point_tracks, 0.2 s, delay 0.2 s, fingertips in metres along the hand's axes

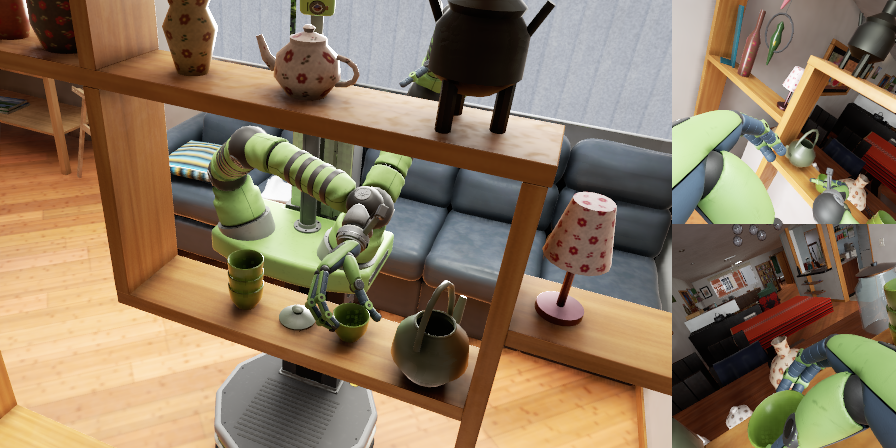R 32 170 1049, 28 90 -33, -88 11 -46, 73, tips 15 -5 145, 23 84 144, 6 83 144. L 198 -293 1271, -66 73 -17, -62 -40 68, 118, tips 15 27 141, 23 -110 144, 6 -110 144. Camera 721, 6 -86 -51
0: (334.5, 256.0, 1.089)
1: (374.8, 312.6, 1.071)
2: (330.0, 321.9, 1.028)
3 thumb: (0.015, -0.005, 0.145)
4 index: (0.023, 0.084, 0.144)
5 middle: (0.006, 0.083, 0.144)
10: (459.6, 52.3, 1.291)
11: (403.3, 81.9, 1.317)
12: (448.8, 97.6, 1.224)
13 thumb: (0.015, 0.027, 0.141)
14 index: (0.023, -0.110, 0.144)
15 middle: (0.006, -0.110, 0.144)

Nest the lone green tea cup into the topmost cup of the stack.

0: (323.2, 227.0, 1.068)
1: (360.5, 284.9, 1.046)
2: (321.8, 291.8, 1.011)
3 thumb: (0.015, 0.002, 0.146)
4 index: (0.022, 0.076, 0.143)
5 middle: (0.006, 0.079, 0.143)
10: (459.5, 52.2, 1.291)
11: (403.3, 81.9, 1.317)
12: (448.8, 97.5, 1.224)
